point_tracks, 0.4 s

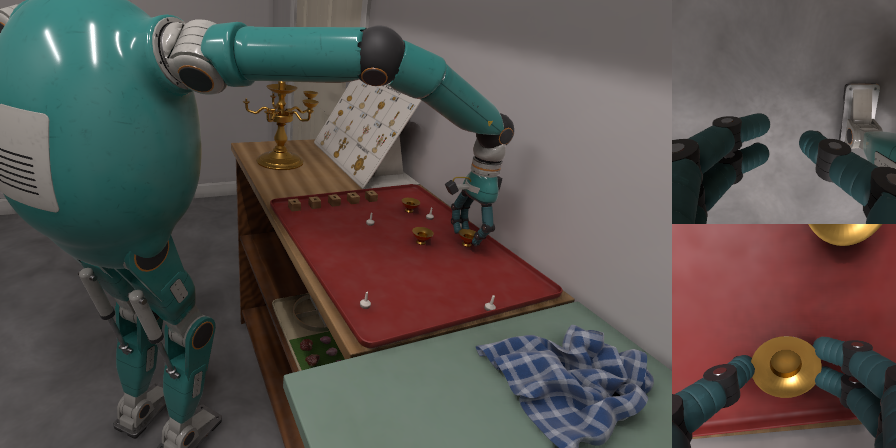R 301 20 966, -7 87 48, -32 -48 82, 39, tips 0 -28 145, 12 28 147, -12 28 147. L -769 155 1443, -8 87 49, 90 28 -34, 20, tips 0 19 146, 12 -18 147, -12 -18 147. Base. Camera 1314, 8 -88 -48
0: (480.6, 183.0, 0.909)
1: (476.1, 238.4, 0.942)
2: (461.1, 225.5, 0.991)
3: (0.000, -0.028, 0.145)
4: (0.012, 0.028, 0.147)
5: (-0.012, 0.028, 0.147)
10: (100.3, 238.7, 1.384)
11: (111.2, 270.9, 1.436)
12: (102.7, 267.2, 1.449)
13: (0.000, 0.019, 0.146)
14: (0.012, -0.018, 0.147)
15: (-0.012, -0.018, 0.147)
base: (0.000, 0.000, 0.000)

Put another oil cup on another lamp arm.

0: (483.4, 172.8, 0.897)
1: (476.7, 227.6, 0.937)
2: (465.3, 218.2, 0.973)
3: (0.000, -0.021, 0.144)
4: (0.012, 0.022, 0.146)
5: (-0.012, 0.022, 0.146)
10: (100.3, 238.7, 1.384)
11: (111.2, 270.9, 1.436)
12: (102.7, 267.2, 1.450)
13: (0.000, 0.019, 0.145)
